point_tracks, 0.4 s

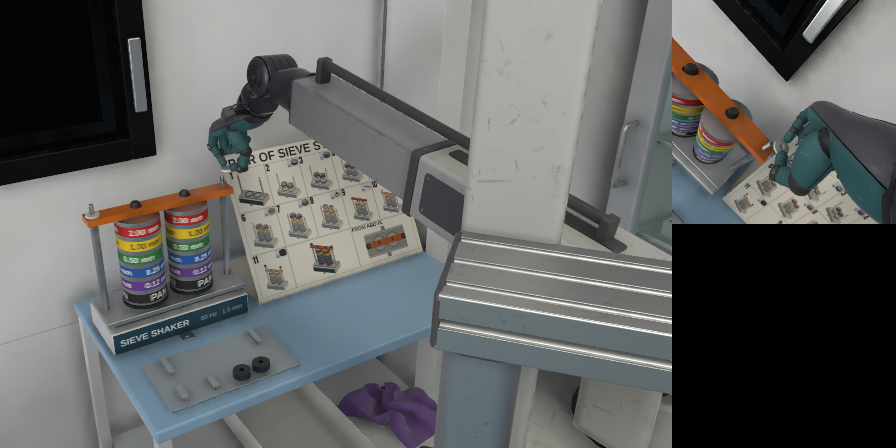R -199 -101 1385, -2 89 45, -71 -33 62, 0, tips 17 32 105, 18 62 105, 7 32 73, -8 29 66, -17 31 58. Base. Camera 814, 2 -89 -45
0: (225.7, 107.2, 1.330)
1: (232.1, 170.6, 1.378)
2: (225.4, 167.5, 1.391)
3: (0.017, 0.032, 0.105)
4: (0.018, 0.062, 0.105)
5: (0.007, 0.032, 0.073)
6: (-0.008, 0.029, 0.066)
7: (-0.017, 0.031, 0.058)
base: (0.000, 0.000, 0.000)

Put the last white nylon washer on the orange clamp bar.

0: (224.0, 108.5, 1.328)
1: (230.4, 171.9, 1.376)
2: (223.7, 168.8, 1.388)
3: (0.016, 0.035, 0.103)
4: (0.019, 0.056, 0.102)
6: (-0.008, 0.030, 0.065)
7: (-0.016, 0.031, 0.059)
